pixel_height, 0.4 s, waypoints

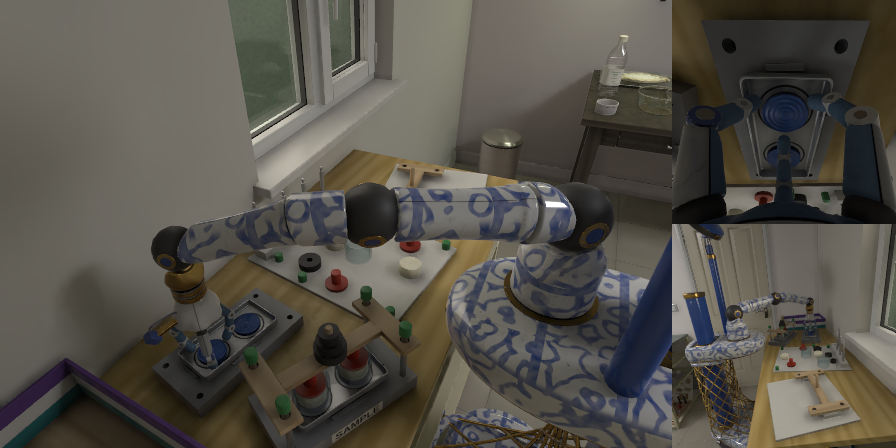R -284 688 568, 1 100 0, -36 0 93, 62, tips 0 -38 147, 34 19 147, -35 20 147. Base. Camera 744, -3 58 82, 100 5 0

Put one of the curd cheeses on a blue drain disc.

R225328085500499500509t500494500i504503500m497502500 B501500500
